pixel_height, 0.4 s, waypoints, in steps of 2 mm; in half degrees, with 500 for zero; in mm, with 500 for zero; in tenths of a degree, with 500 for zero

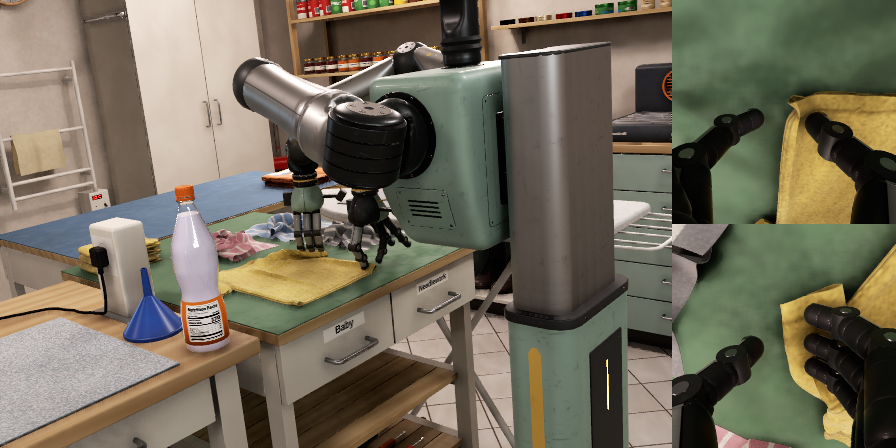R -104 457 1691, 0 100 1, -12 1 -99, 29, tips 0 -25 145, 23 23 147, 0 23 147, -23 23 146. L 31 463 1532, 0 100 0, -68 0 -73, 30, tips 0 25 145, 23 -101 130, 0 -23 147, -23 -99 132. Base. Camera 1347, -2 24 97, 99 10 0

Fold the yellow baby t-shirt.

R312244443499501501499t500500500i500499499m500499500r500500500 L371259440500500500499t500500500i500499499m500499500r500497497 B500500500
